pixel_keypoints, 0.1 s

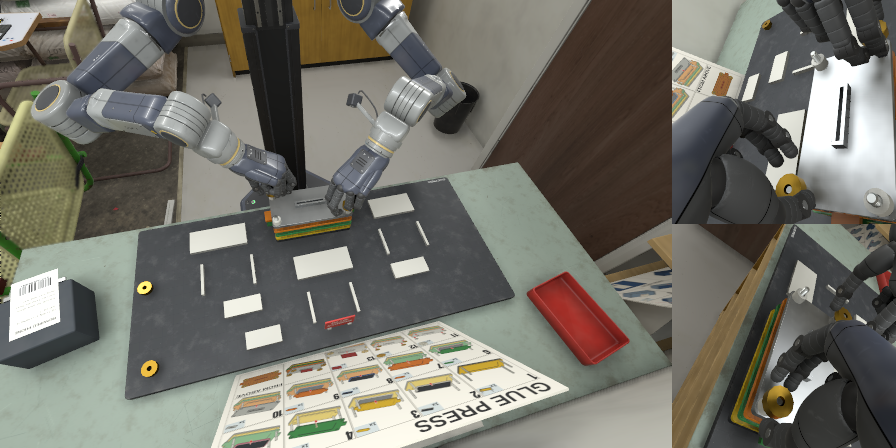R -143 -77 687, -5 53 84, 99 -9 12, 31, tips 15 23 125, 23 70 125, 7 70 125, -10 40 66, -21 39 60. L 18 -47 673, -10 59 80, 70 -53 48, 31, tips 21 -24 125, 24 -70 125, 6 -70 126, -10 -40 66, -21 -39 59. Base. Camera 654, 5 -53 -84

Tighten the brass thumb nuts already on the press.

R428389500426449501446447499t500500500i500500500m500500499r500500500l500500500 L519406502520458504502478500t491503500i500499500m500500500r500500500l500500500 B500500500
